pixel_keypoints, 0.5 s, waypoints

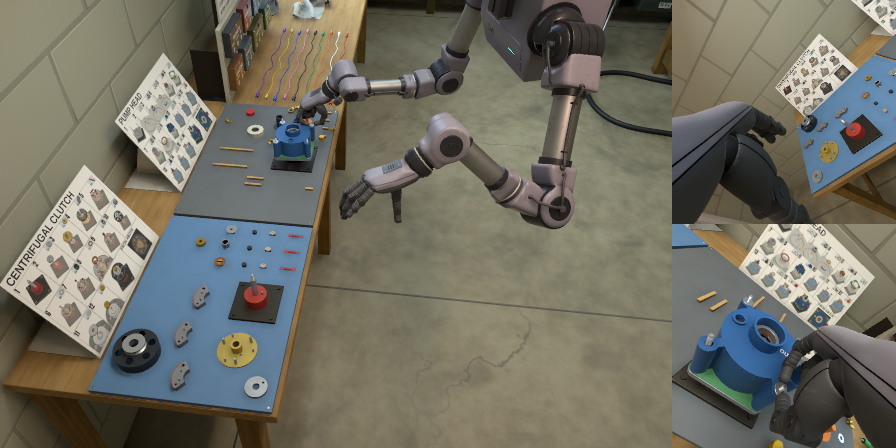R -82 -332 1912, -3 70 71, -99 -11 8, 4, tips 16 33 108, 22 60 109, 5 45 65, -12 42 57, -28 40 52. L 75 -23 1198, -21 85 48, 98 17 13, 96, tips 15 12 123, 26 -105 124, 5 -106 125, -16 -106 122, -40 -102 103. Base. Camera 1213, 0 -71 -70

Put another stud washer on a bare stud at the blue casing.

R475307501476353501472352501t500503499i500496498m500500500r500499501l500500500 L549406500
